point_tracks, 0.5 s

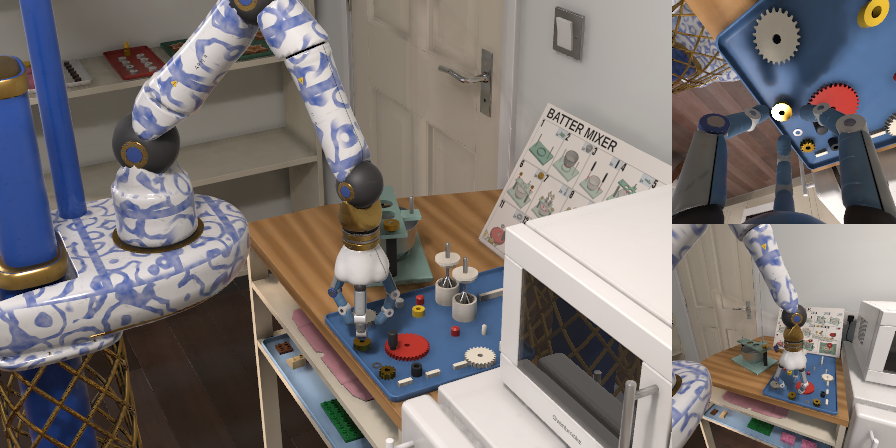R 46 163 1658, 4 89 45, 81 23 -54, 40, tips 0 -28 147, 24 14 147, -24 14 147. Base. Camera 1753, -4 -89 -45
0: (360.7, 257.6, 1.604)
1: (347.6, 316.2, 1.674)
2: (377.7, 326.6, 1.641)
3: (0.000, -0.028, 0.147)
4: (0.024, 0.014, 0.147)
5: (-0.024, 0.014, 0.147)
base: (0.000, 0.000, 0.000)

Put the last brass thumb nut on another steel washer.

0: (361.4, 267.9, 1.614)
1: (348.4, 325.7, 1.684)
2: (378.3, 336.2, 1.652)
4: (0.025, 0.014, 0.146)
